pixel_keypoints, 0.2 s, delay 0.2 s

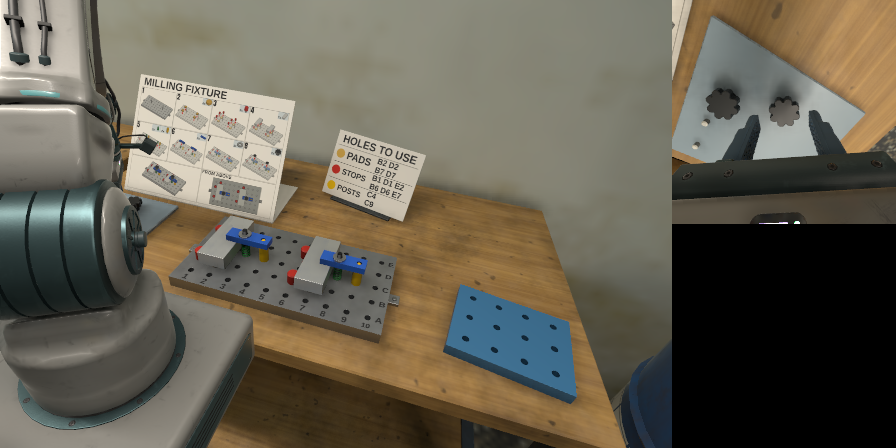R -476 -35 811, -10 81 58, 36 57 -74, 56. Base. Camera 552, 9 -81 -58

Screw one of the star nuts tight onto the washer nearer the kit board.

R270407504286466505283495506 B500500500
